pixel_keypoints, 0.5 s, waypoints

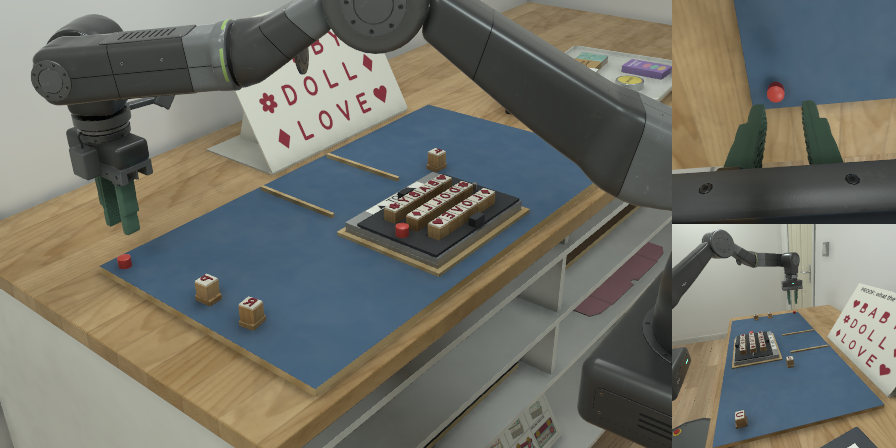R -278 -6 1103, 5 87 48, 74 29 -60, 28. Camera 604, -4 -87 -48

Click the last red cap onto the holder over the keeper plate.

R265368502271488502292504502
